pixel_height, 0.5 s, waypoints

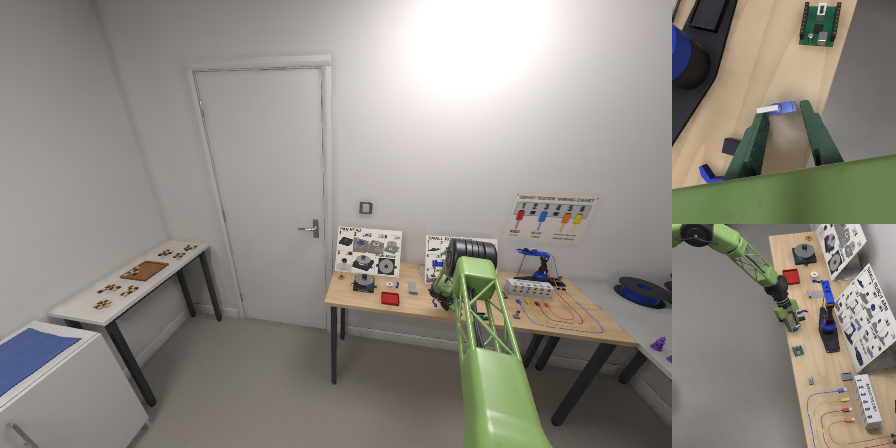R 641 962 966, 57 80 20, 34 0 -94, 41. Base. Camera 970, 0 42 91, 100 0 0

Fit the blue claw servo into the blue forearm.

R456311008500500500460 B500500500
